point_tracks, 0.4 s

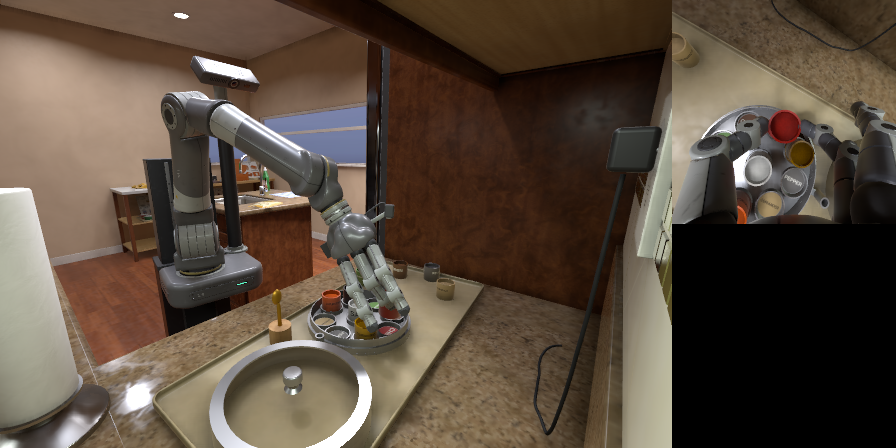R 102 138 596, 53 84 -2, -21 11 -97, 38, tips 0 -32 176, 30 95 176, 0 30 178, -30 98 175. Camera 371, -1 -97 -24
0: (354.1, 241.4, 0.599)
1: (387.3, 288.0, 0.625)
2: (385.8, 297.8, 0.568)
3: (0.000, -0.032, 0.176)
4: (0.030, 0.095, 0.176)
5: (0.000, 0.030, 0.178)
6: (-0.030, 0.098, 0.175)

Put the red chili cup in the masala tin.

0: (354.0, 255.7, 0.607)
1: (386.6, 302.4, 0.626)
2: (385.5, 310.6, 0.584)
3: (0.000, -0.023, 0.174)
5: (0.000, 0.018, 0.175)
6: (-0.030, 0.098, 0.176)
